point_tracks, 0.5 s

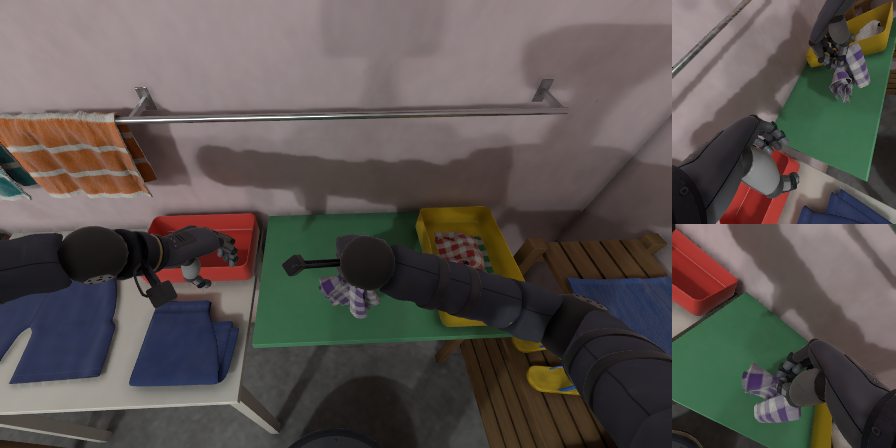R 21 104 623, 0 67 75, -6 -74 67, 0, tips 16 44 122, 22 57 125, 4 55 124, -12 51 122, -28 53 109. L -228 91 594, 5 59 81, -60 67 -45, 43, tips 15 -18 124, 21 -76 125, 4 -76 125, -13 -76 122, -28 -79 109. Base. Head 0 50. Camera 1527, 0 -64 -77
0: (347.0, 236.8, 0.533)
1: (345.5, 278.4, 0.616)
2: (344.8, 270.0, 0.629)
3: (0.016, 0.044, 0.122)
4: (0.022, 0.057, 0.125)
5: (0.004, 0.055, 0.124)
6: (-0.012, 0.051, 0.122)
7: (-0.028, 0.053, 0.109)
10: (190.7, 235.8, 0.497)
11: (204.4, 282.2, 0.580)
12: (229.6, 258.2, 0.608)
13: (0.015, -0.018, 0.124)
14: (0.021, -0.076, 0.125)
15: (0.004, -0.076, 0.125)
16: (-0.013, -0.076, 0.122)
17: (-0.028, -0.079, 0.109)
base: (0.000, 0.000, 0.000)
head: (0.000, 0.874)

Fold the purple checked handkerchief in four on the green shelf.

0: (346.8, 237.5, 0.543)
1: (346.0, 279.6, 0.623)
2: (345.2, 271.4, 0.637)
3: (0.017, 0.055, 0.118)
4: (0.021, 0.047, 0.121)
5: (0.004, 0.053, 0.123)
6: (-0.012, 0.052, 0.122)
7: (-0.028, 0.054, 0.109)
10: (190.7, 235.8, 0.497)
11: (204.4, 282.3, 0.580)
12: (229.6, 258.2, 0.608)
head: (0.002, 0.874)
